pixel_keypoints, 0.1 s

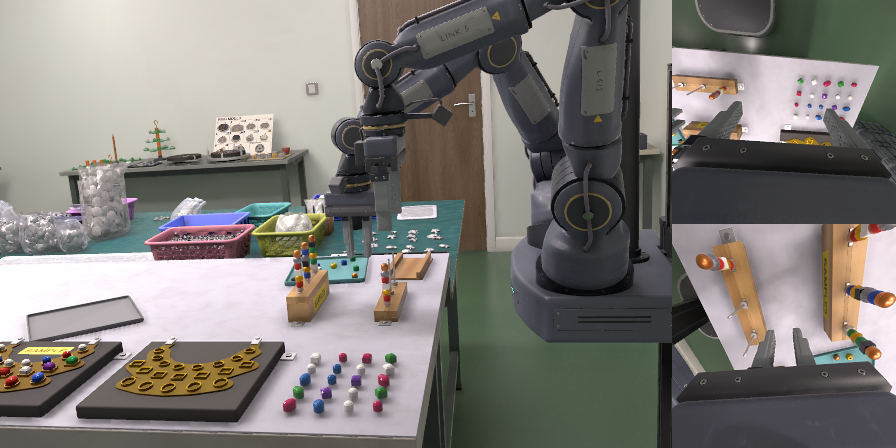R 45 52 1385, 8 98 20, -96 2 29, 23. L 82 -15 1090, 8 97 21, -20 22 -95, 110. Base. Camera 1297, -8 -97 -21

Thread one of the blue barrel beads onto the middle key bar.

R507452536523539538501540533 L547366500547497500558471500
